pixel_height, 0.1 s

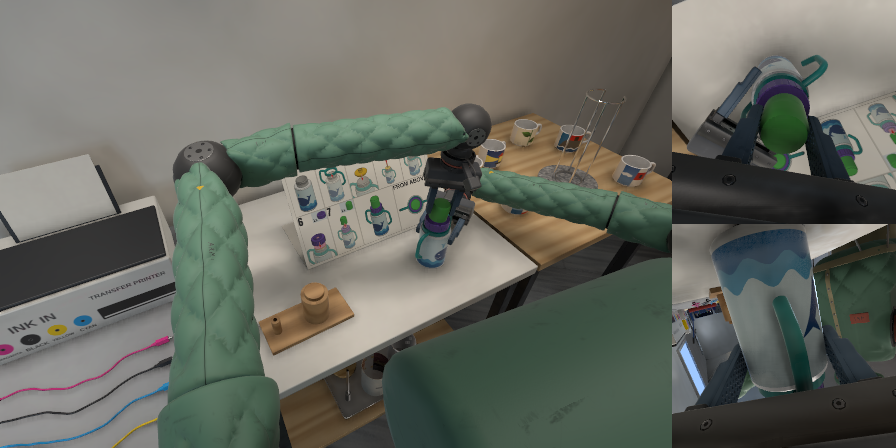R 226 654 685, -54 17 -83, 84 0 -54, 71. L 226 571 681, -10 100 1, -99 -10 9, 42. Base. Camera 744, -2 67 74, 100 3 0

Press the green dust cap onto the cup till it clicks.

R434232091500500500494 L438208172499500489493 B500500500
